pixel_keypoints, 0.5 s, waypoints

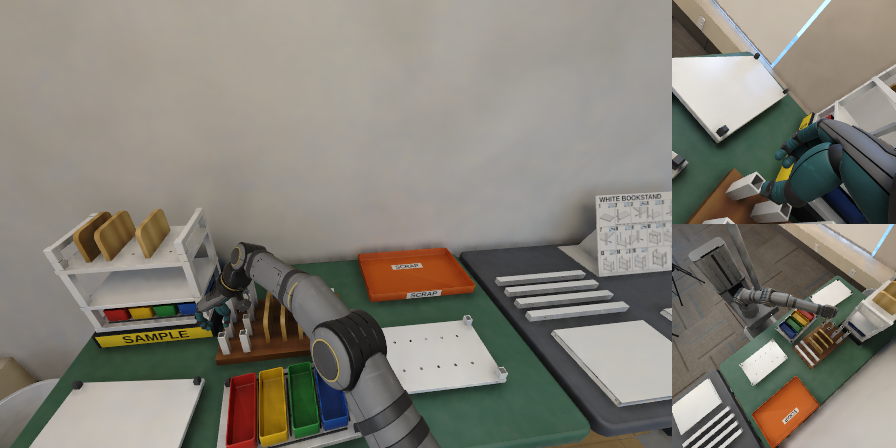R -294 248 679, 0 86 52, -99 6 -10, 27, tips 12 19 105, 18 59 105, 3 59 105. Base. Camera 1440, 0 -86 -52

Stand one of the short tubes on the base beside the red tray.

R375617542397665539375669537t500500500i500500500m500500500 B500500500
